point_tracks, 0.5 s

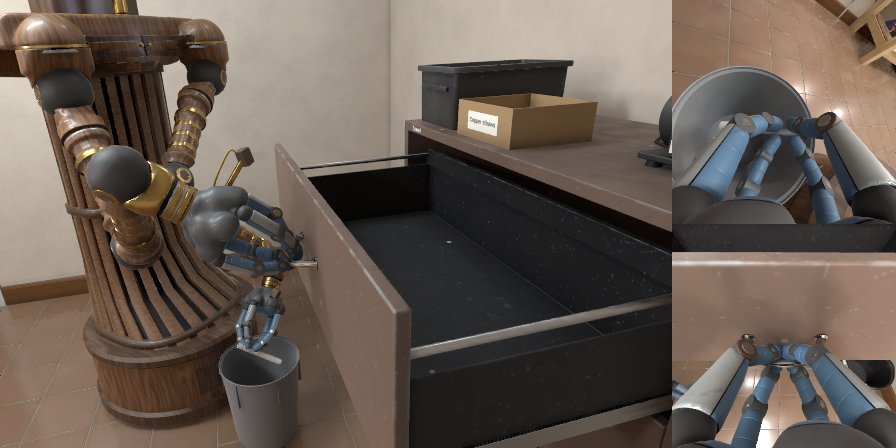R -75 51 741, 82 43 39, -19 83 -52, 2, tips 0 -12 178, 8 -1 178, 2 9 178, -7 -1 178. L -251 363 1342, -23 87 -44, -33 -49 -81, 18, tips 0 17 178, 16 1 178, -1 -21 178, -22 0 177. Camera 1130, -4 -93 -37
0: (223.3, 223.1, 0.694)
1: (291.3, 248.5, 0.746)
2: (288.1, 259.9, 0.735)
3: (0.000, -0.012, 0.178)
4: (0.008, -0.001, 0.178)
5: (0.002, 0.009, 0.178)
6: (-0.007, -0.001, 0.178)
10: (262.9, 306.1, 1.395)
11: (248.0, 342.5, 1.327)
12: (254.1, 346.0, 1.358)
13: (0.000, 0.017, 0.178)
14: (0.016, 0.001, 0.178)
15: (-0.001, -0.021, 0.178)
16: (-0.022, 0.000, 0.177)

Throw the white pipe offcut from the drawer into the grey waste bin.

0: (222.7, 222.8, 0.693)
1: (290.7, 248.7, 0.745)
2: (287.7, 259.2, 0.735)
3: (0.000, 0.012, 0.161)
4: (-0.027, 0.000, 0.149)
5: (0.000, -0.027, 0.150)
6: (0.030, 0.000, 0.148)
10: (262.9, 306.1, 1.395)
11: (245.9, 341.3, 1.317)
12: (255.9, 347.0, 1.367)
13: (0.000, 0.032, 0.179)
14: (0.033, 0.001, 0.179)
15: (0.000, -0.034, 0.178)
16: (-0.036, 0.000, 0.179)
